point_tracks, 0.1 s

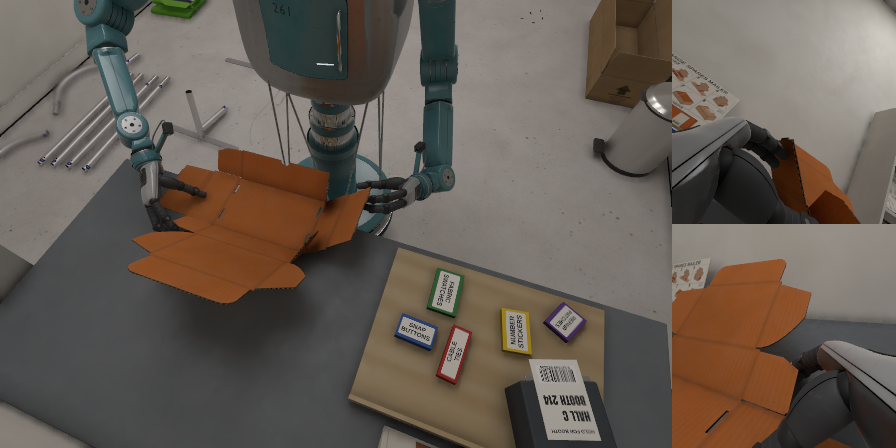R -336 -24 876, 70 57 44, -24 76 -60, 96, tips 19 -13 123, 21 106 124, 4 106 125. L 64 -66 836, -100 4 -7, -8 -47 88, 70, tips 15 -4 125, 21 -89 125, 4 -89 125. Base. Camera 1499, -3 -53 -85
0: (139.7, 180.2, 0.823)
1: (199.6, 194.4, 0.911)
2: (175.5, 232.3, 0.841)
3: (0.019, -0.013, 0.123)
4: (0.021, 0.106, 0.124)
5: (0.004, 0.106, 0.125)
10: (418.2, 190.7, 0.845)
11: (361.3, 184.7, 0.876)
12: (367.5, 201.3, 0.797)
13: (0.015, -0.004, 0.125)
14: (0.021, -0.089, 0.125)
15: (0.004, -0.089, 0.125)
base: (0.000, 0.000, 0.000)

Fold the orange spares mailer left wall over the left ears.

0: (142.8, 181.7, 0.823)
1: (200.1, 197.1, 0.915)
2: (182.6, 230.1, 0.839)
3: (0.000, -0.008, 0.121)
4: (0.021, 0.106, 0.125)
10: (405.3, 186.9, 0.842)
11: (349.3, 181.5, 0.880)
12: (352.3, 196.0, 0.799)
